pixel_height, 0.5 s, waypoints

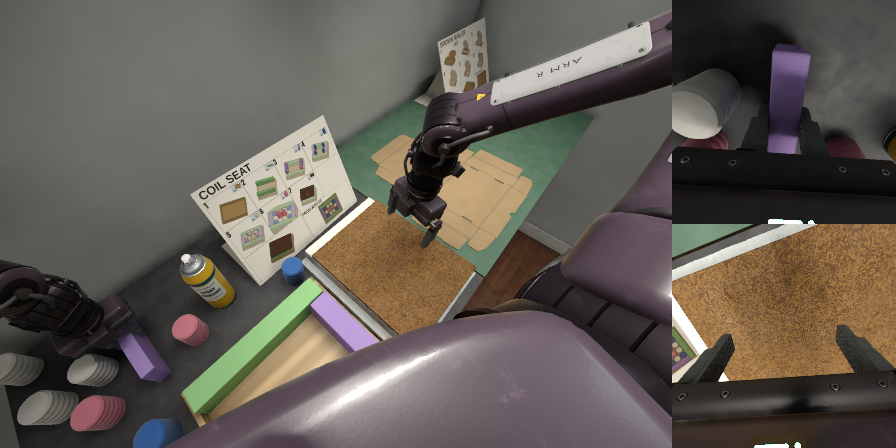R 176 517 374, 0 100 -1, 54 0 -84, 110. L -471 629 143, 0 100 -1, 65 0 76, 28. Base. Head -25 54. Camera 691, 0 81 59, 100 0 0

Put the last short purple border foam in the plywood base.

R407225174 L095323159501500500496 B501500500
